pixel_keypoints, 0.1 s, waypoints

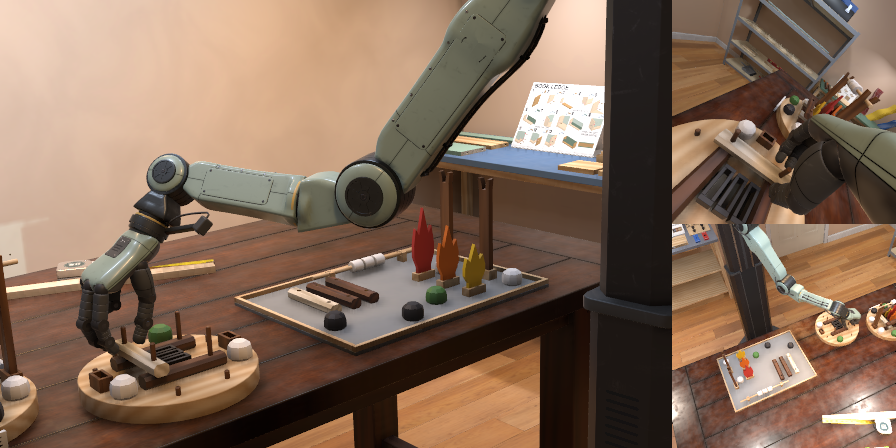R -332 178 1450, 4 97 24, -76 18 -62, 31, tips 19 31 148, 31 81 150, 8 81 150, -14 48 75. Base. Camera 1504, -5 -97 -25

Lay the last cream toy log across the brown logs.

R281520495304625496271638494t500501500i500500500r500500503
